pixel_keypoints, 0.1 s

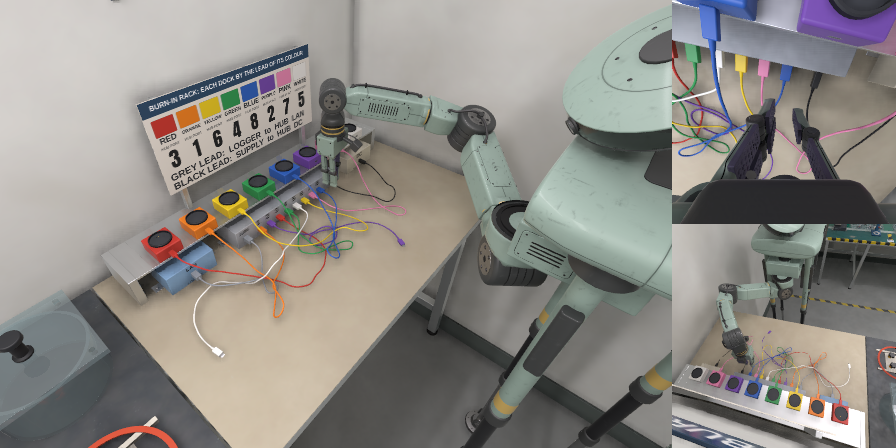R -9 -138 1105, 0 74 68, 49 -59 64, 22. Base. Camera 1582, -1 -74 -67

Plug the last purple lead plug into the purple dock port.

R502374490499435489504423492 B500500500
